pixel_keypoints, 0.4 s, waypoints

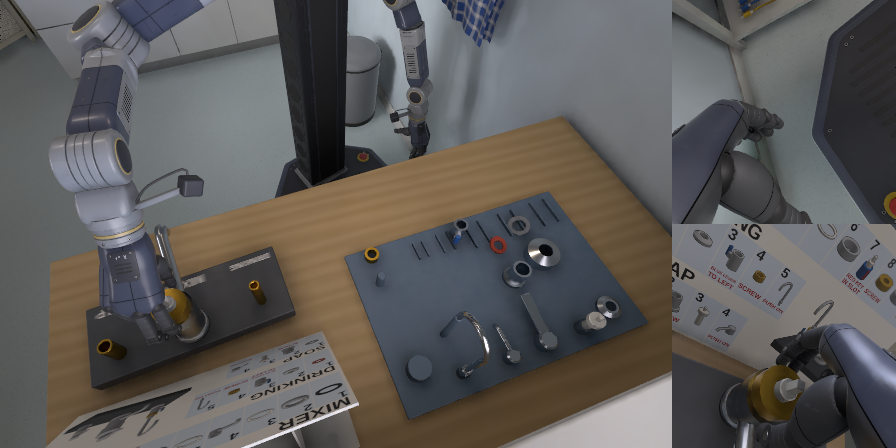R -251 122 579, -1 50 87, 19 85 -49, 59, tips 15 9 125, 24 84 126, 7 84 126, -9 40 66, -21 39 59. L 251 -290 1404, -28 10 96, -51 -86 -6, 96, tips 15 12 123, 21 -106 124, 4 -106 125, -13 -107 122, -28 -104 102. Base. Camera 1505, 0 -50 -86

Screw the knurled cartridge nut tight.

R298575498316596488352646509t500500500i500500500m500499500r500500500l500500500 L583365500559360500575401500 B500500500
